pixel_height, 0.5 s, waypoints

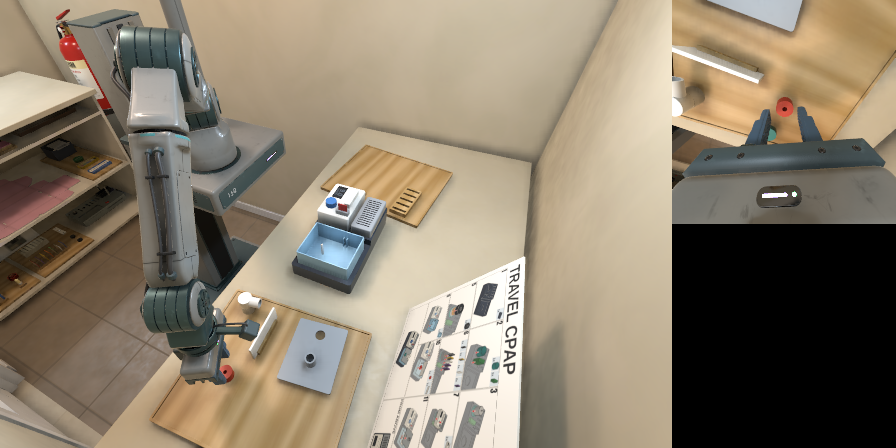R -234 626 245, 0 100 1, 10 1 -100, 38. Base. Camera 679, -2 71 70, 100 2 0

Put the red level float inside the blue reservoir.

R225371024499501500500 B500500500
